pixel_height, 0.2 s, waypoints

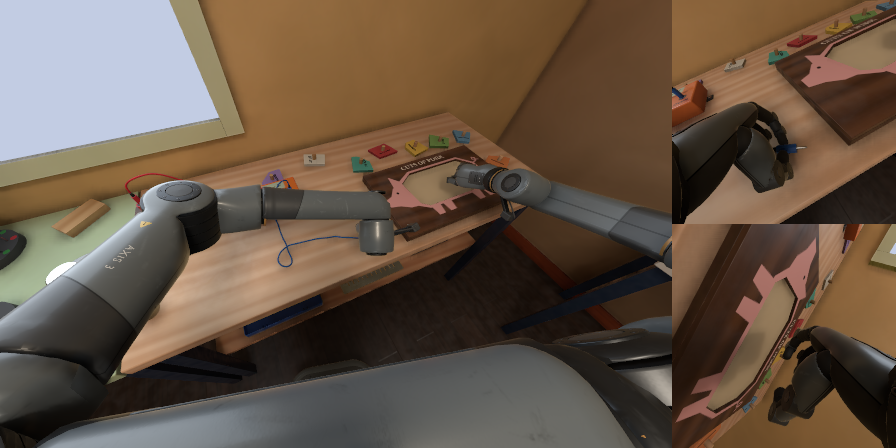R 431 484 558, 49 40 77, -87 28 41, 28, tips 17 16 108, 27 77 109, 6 44 75, -13 40 66. L 130 586 371, 33 94 3, 33 -9 -94, 0, tips 17 -35 106, 25 -57 108, 6 -45 64, -14 -43 57. Base. Head -9 53. Camera 601, 0 80 60, 100 0 0

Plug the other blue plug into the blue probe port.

R468173117500500500501t500500500i500500500m500499500r500500499 L361232050500500510500t501497499i500503499m500500500r500500500 B500500500
